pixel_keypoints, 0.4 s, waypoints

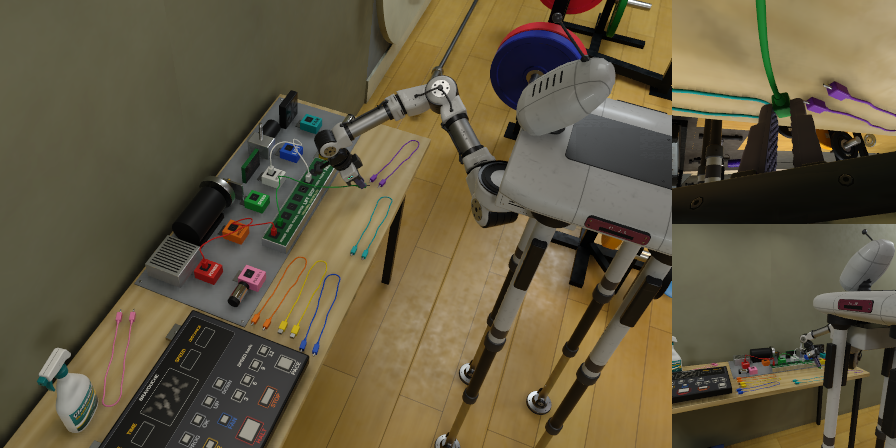R 80 -133 2128, 48 47 74, -26 -74 63, 13. Base. Camera 2415, 4 -66 -75

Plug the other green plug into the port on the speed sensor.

R490367445494415449494407446 B500500500
